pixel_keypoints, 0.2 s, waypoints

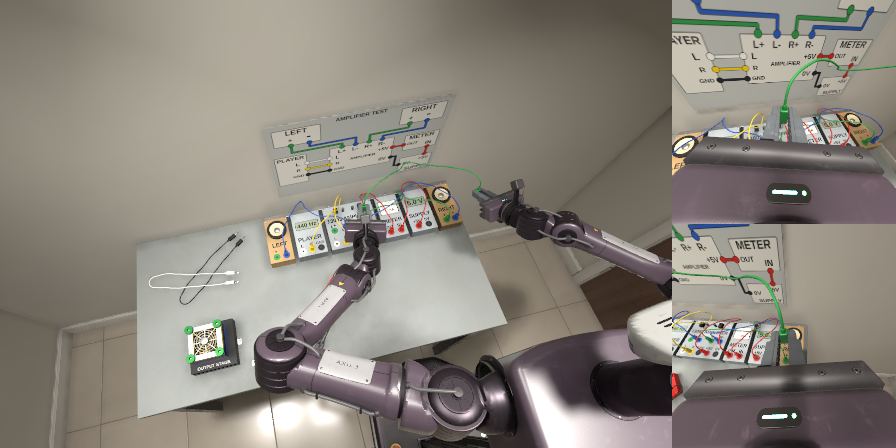R 430 -93 1142, -34 -45 83, 92 -35 18, 11. L 82 -44 1117, 2 -67 75, 100 2 0, 11. Base. Camera 2067, 0 -45 -89

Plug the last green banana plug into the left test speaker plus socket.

R669477500638454501643451499 L528518500530476500524476500 B500500500
